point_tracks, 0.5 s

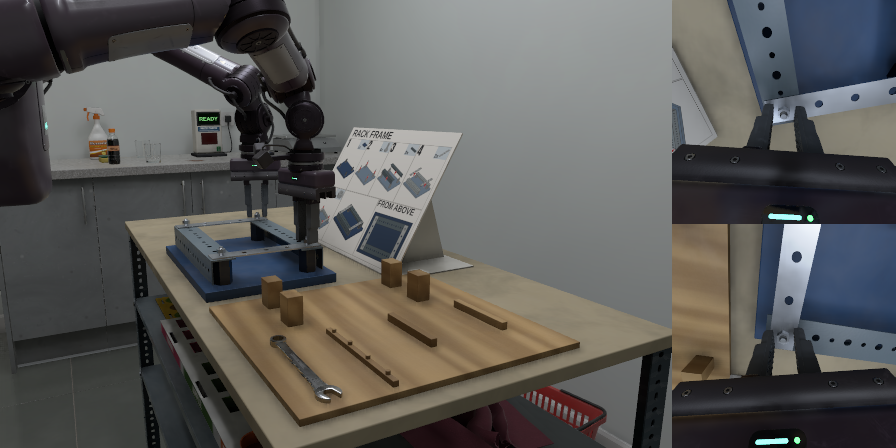R -53 21 1005, 1 98 20, -66 -15 74, 21. L -180 -29 1249, 1 98 20, -98 4 -18, 23. Base. Camera 309, -1 -98 -20
0: (304.7, 168.8, 0.980)
1: (313.0, 236.1, 0.989)
2: (299.0, 232.5, 1.020)
10: (254.1, 157.4, 1.225)
11: (246.6, 210.7, 1.245)
12: (265.4, 209.9, 1.252)
base: (0.000, 0.000, 0.000)

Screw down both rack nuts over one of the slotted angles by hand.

0: (304.9, 168.8, 0.980)
1: (316.8, 234.7, 1.000)
2: (295.3, 233.8, 1.009)
10: (254.1, 157.4, 1.224)
11: (249.0, 211.6, 1.234)
12: (262.9, 209.1, 1.263)
base: (0.000, 0.000, -0.001)
